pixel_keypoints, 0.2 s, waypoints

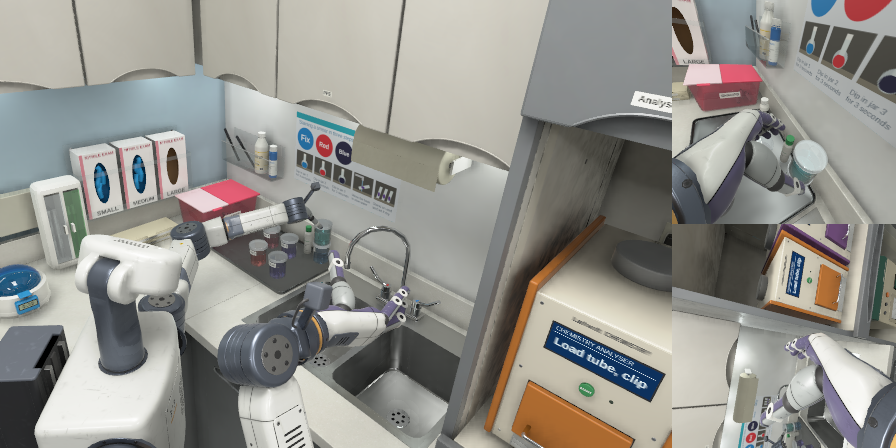R 47 77 710, 20 -57 79, 86 49 14, 96, tips 15 -12 123, 21 106 124, 4 106 125, -13 107 122, -28 104 102. L -89 -17 1709, 48 42 77, 63 44 -64, 86, tips 14 4 125, 21 -98 126, 4 -97 126, -13 -98 122, -28 -98 106. Base. Camera 1893, 8 -88 -46

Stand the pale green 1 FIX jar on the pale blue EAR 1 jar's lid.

R518670499 L445459474473492476457475474t500500500i500500500m500500500r500500500l500500500 B500500500
